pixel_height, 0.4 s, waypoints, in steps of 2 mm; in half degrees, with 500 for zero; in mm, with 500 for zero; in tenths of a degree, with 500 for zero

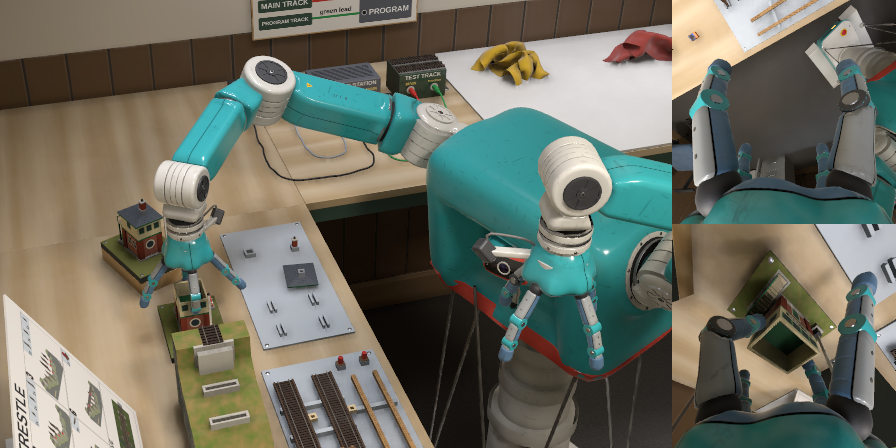R -231 1041 1345, -1 100 0, 29 1 -96, 57, tips 0 -34 122, 85 0 118, 0 36 123, -77 0 122. L 262 787 954, 0 100 0, -60 0 80, 126, tips 0 73 123, 73 0 123, 0 -73 123, -73 0 123. Base. Camera 1919, 0 56 83, 100 -1 0

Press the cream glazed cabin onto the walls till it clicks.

R189284448500500500530t500486501i505500496m500515500r485500491 L549327566 B500500500
